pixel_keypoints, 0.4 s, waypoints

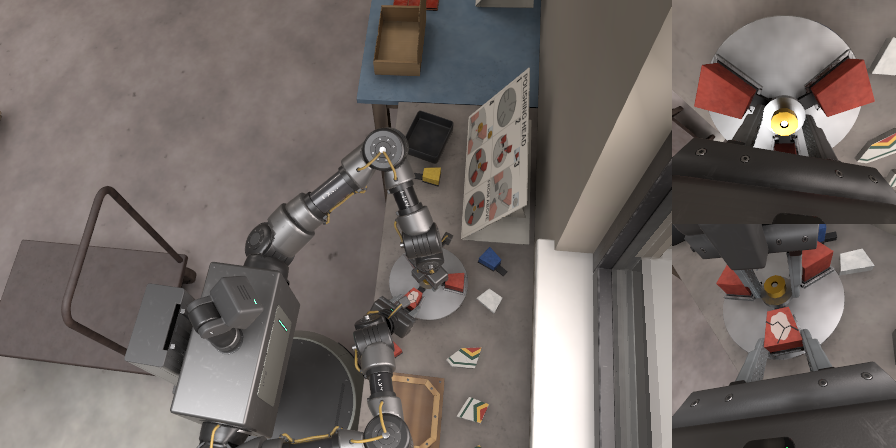R 196 220 1778, 52 -24 82, 78 52 -34, 46. L 256 152 1809, 13 40 91, 60 70 -40, 54. Camera 1799, -13 -40 -91

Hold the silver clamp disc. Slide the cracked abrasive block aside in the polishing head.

R546650490557617490574635492 L590558498598593500583568497
